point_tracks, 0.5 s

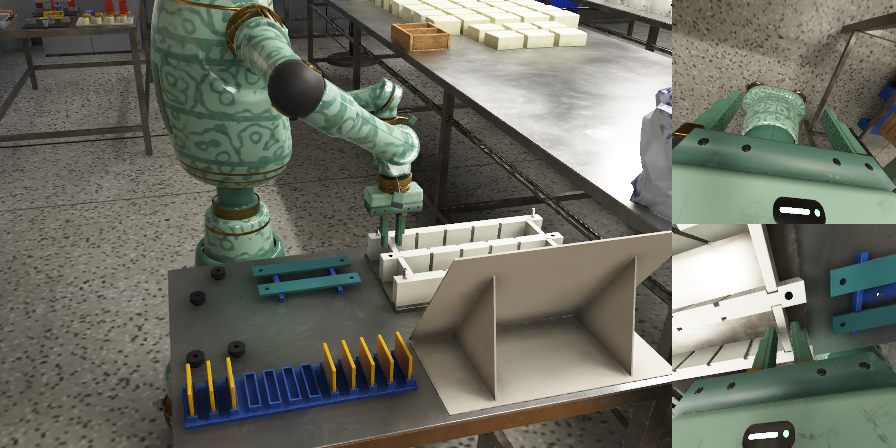R 117 34 1353, 0 89 46, -97 11 -21, 20. L 129 -154 1794, -1 88 47, 24 46 -86, 110. Base. Camera 1545, 1 -88 -47
0: (392.9, 187.1, 1.297)
1: (399.6, 238.0, 1.357)
2: (381.4, 240.2, 1.349)
10: (383.2, 126.8, 1.737)
11: (388.6, 177.0, 1.738)
12: (374.6, 159.0, 1.849)
base: (0.000, 0.000, 0.000)

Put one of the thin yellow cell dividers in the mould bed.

0: (366.7, 184.2, 1.221)
1: (373.7, 238.5, 1.280)
2: (356.7, 240.5, 1.273)
10: (383.2, 126.7, 1.737)
11: (388.6, 177.0, 1.738)
12: (374.6, 159.0, 1.849)
